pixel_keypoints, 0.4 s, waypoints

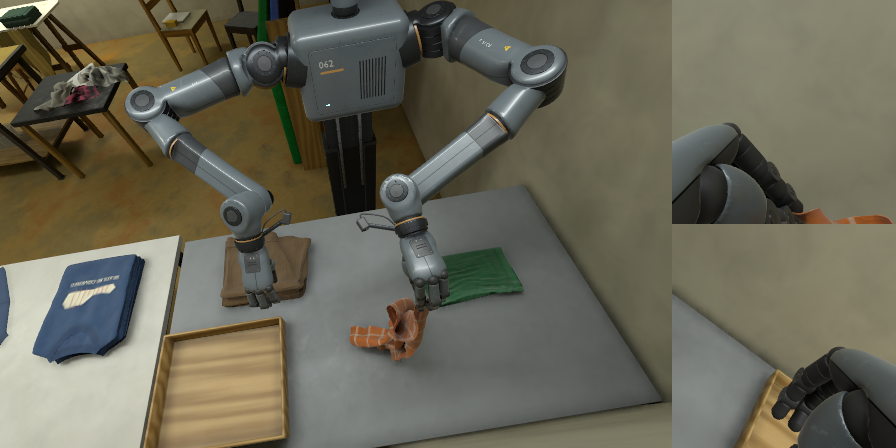R -156 161 760, 10 54 84, 9 83 -55, 34, tips 17 21 124, 26 72 125, 6 72 124, -15 72 121. L 172 155 607, 21 87 44, -18 -41 89, 0, tips 15 -42 124, 24 -51 125, 6 -52 125, -13 -48 121. Base. Camera 999, -10 -56 -82

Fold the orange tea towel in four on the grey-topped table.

R422565500437582497437609503t500500499i500500500m500500500r500500500 L568500463575584440579592436t507464480i498522489m500511494r500500500 B500500500
